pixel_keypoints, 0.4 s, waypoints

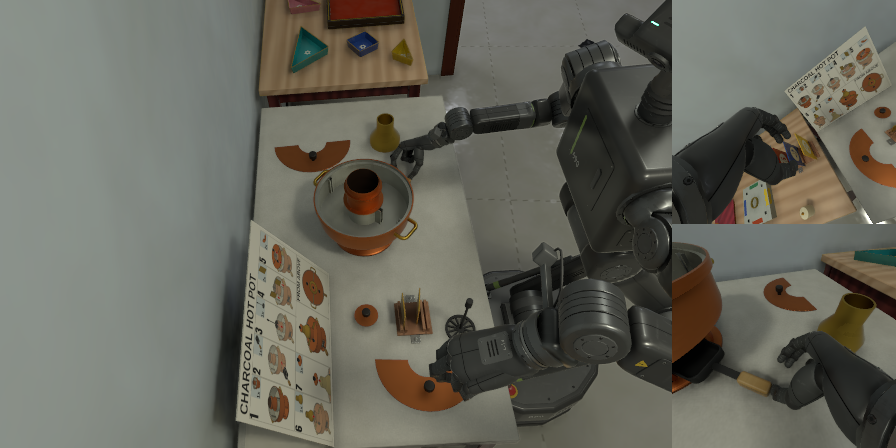R 203 -156 1540, -26 86 43, -79 -45 41, 36, tips 14 21 124, 24 72 125, 6 72 125, -10 40 66, -21 39 60. L 188 209 729, 6 56 83, 100 -6 -3, 36, tips 15 -21 124, 24 -72 126, 6 -73 125, -10 -40 65, -21 -39 59. Base. Camera 1932, -6 -57 -82

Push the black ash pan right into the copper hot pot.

R571377491565437492553428490t501500500i500500500m500500500r500500500l500500500 L644669501647715500612718500t500500500i500500500m500500500r500500499l500500499 B500500500
